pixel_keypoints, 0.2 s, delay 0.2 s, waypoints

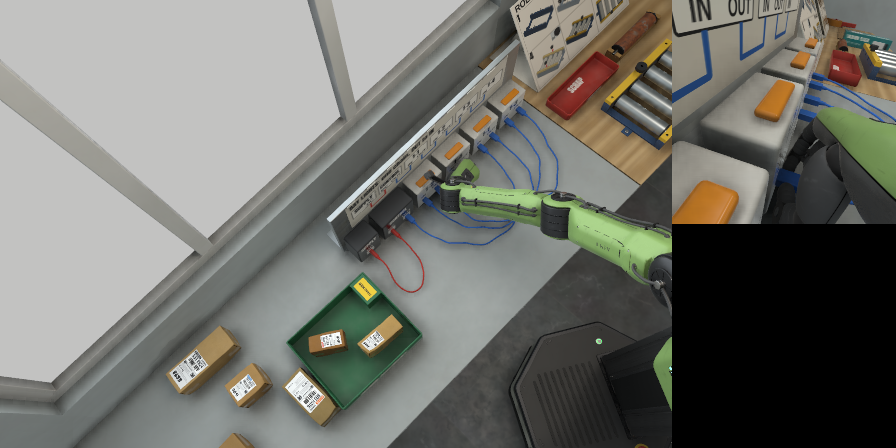R 342 -144 1708, -12 4 99, 72 -68 11, 3, tips 15 34 106, 18 59 109, 7 45 63, -10 43 56. Base. Camera 1621, -15 -33 -93

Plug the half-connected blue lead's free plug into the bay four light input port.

R631418499615428500618423499t506521488i505479485m500500500r500500500 B500500500
